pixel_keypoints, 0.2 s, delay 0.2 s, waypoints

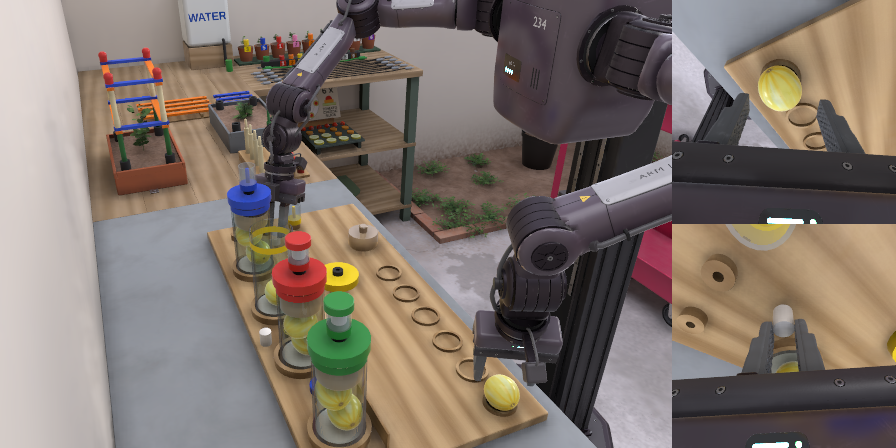R -136 15 1322, -10 96 27, 92 19 -34, 20. L 251 223 881, 4 71 70, -99 -7 13, 66. Base. Camera 727, -1 -87 -49

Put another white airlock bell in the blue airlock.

R439364456428445457442449458 L680650500 B500500500
